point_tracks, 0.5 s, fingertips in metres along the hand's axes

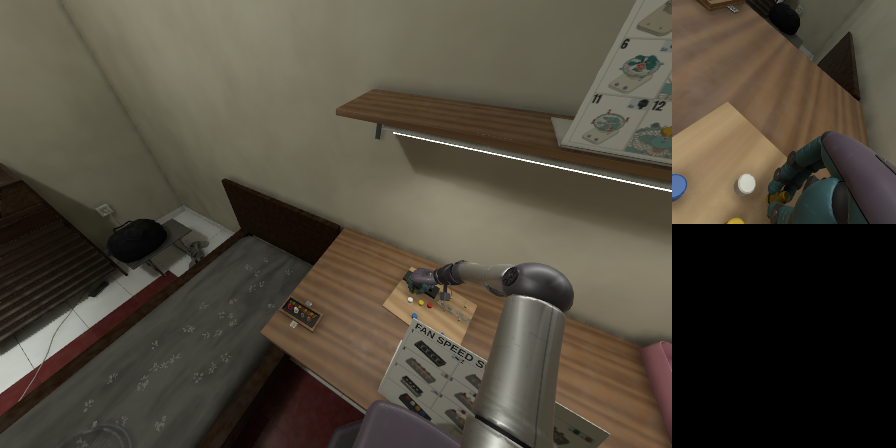R 334 280 940, 0 72 69, -85 -37 39, 4, tips 15 36 124, 24 55 125, 7 56 125, -10 40 59, -21 39 54. Base. Camera 896, 0 -73 -69
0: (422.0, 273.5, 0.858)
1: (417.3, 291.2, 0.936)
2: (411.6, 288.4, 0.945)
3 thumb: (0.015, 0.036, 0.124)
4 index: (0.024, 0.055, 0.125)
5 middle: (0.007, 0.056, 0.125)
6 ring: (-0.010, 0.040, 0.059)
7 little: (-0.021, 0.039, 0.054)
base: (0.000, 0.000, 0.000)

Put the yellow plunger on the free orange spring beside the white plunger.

0: (396.6, 264.6, 0.829)
1: (393.6, 282.7, 0.910)
2: (388.6, 281.5, 0.914)
3 thumb: (0.016, 0.043, 0.122)
4 index: (0.023, 0.053, 0.124)
5 middle: (0.007, 0.053, 0.124)
6 ring: (-0.010, 0.041, 0.059)
7 little: (-0.021, 0.041, 0.052)
